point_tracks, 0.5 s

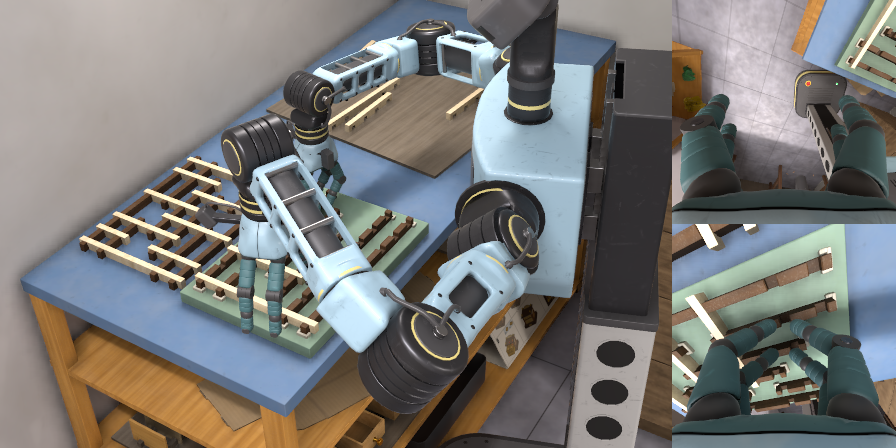R -36 -47 1806, 5 80 59, 79 -39 47, 13, tips 19 -15 130, 19 14 130, -19 14 130, -19 -14 130. L -78 87 1268, 6 80 60, 24 -59 77, 112, tips 19 65 131, 19 -65 131, -19 -65 131, -19 65 131. Base. Camera 1911, -6 -80 -60
0: (311.7, 142.4, 1.735)
1: (308.6, 201.0, 1.798)
2: (322.7, 194.2, 1.813)
3: (0.019, -0.015, 0.130)
4: (0.019, 0.014, 0.130)
5: (-0.019, 0.014, 0.130)
6: (-0.019, -0.014, 0.130)
10: (265.5, 216.2, 1.196)
11: (289.0, 258.6, 1.318)
12: (259.7, 324.2, 1.217)
13: (0.019, 0.065, 0.131)
14: (0.019, -0.065, 0.131)
15: (-0.019, -0.065, 0.131)
16: (-0.019, 0.065, 0.131)
base: (0.000, 0.000, 0.000)

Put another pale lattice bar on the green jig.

0: (330.9, 103.8, 1.842)
1: (325.4, 158.7, 1.911)
2: (342.6, 156.0, 1.916)
3: (0.019, -0.016, 0.131)
4: (0.019, 0.015, 0.131)
5: (-0.019, 0.015, 0.131)
6: (-0.019, -0.016, 0.131)
10: (265.7, 215.9, 1.196)
11: (289.1, 258.5, 1.318)
12: (259.7, 323.9, 1.217)
